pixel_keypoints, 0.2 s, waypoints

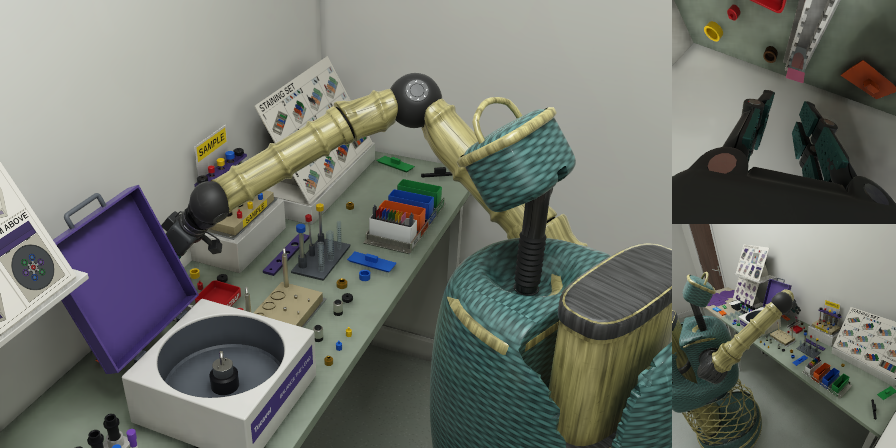R -390 82 1777, -57 55 61, -38 49 -79, 36. Base. Camera 1922, -2 -86 -52

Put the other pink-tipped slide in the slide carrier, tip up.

R349520504331552504318572504 B500500500
